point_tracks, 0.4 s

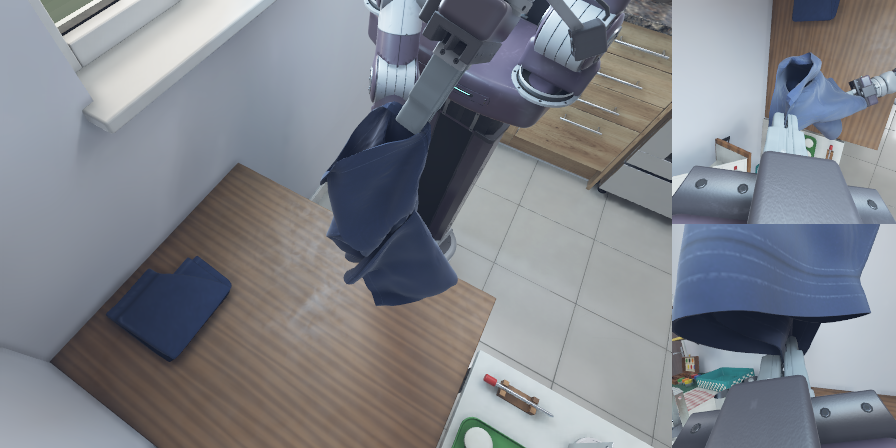R 96 87 717, 0 60 -80, -100 -1 -1, 7. L 82 -112 405, -43 69 58, 50 -35 79, 3. Base. Camera 957, 3 -51 -86
0: (380.9, 230.6, 0.814)
1: (394.4, 270.5, 0.717)
2: (379.7, 270.3, 0.717)
10: (490.8, -2.7, 0.335)
11: (417.7, 114.3, 0.414)
12: (410.3, 117.3, 0.396)
base: (0.000, 0.000, 0.000)

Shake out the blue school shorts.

0: (380.8, 230.5, 0.814)
1: (394.3, 270.4, 0.718)
2: (379.6, 270.2, 0.717)
10: (490.9, -3.2, 0.335)
11: (417.8, 114.0, 0.413)
12: (410.4, 116.9, 0.395)
